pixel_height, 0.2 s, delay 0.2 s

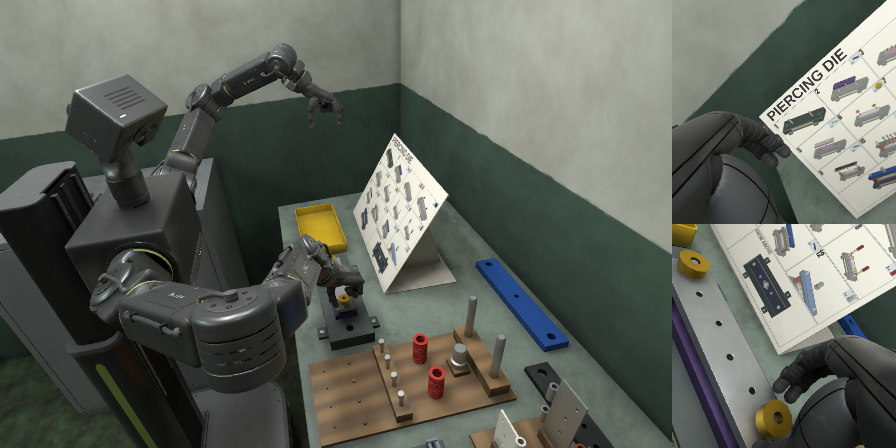R -35 611 639, 0 100 0, 78 0 63, 39, tips 12 14 105, 20 65 106, 6 65 105, -8 34 56, -18 33 50. L -61 346 1079, 0 100 0, -98 0 -19, 65, tips 13 0 104, 20 -78 105, 5 -78 105, -8 -34 56, -18 -33 50. Base. Camera 680, -5 54 84, 100 9 0

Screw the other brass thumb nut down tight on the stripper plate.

R350287070501496500491t500500500m500500500l501500499 L324122334500500500501t500501500i500499500m500500500r500500499l500500499
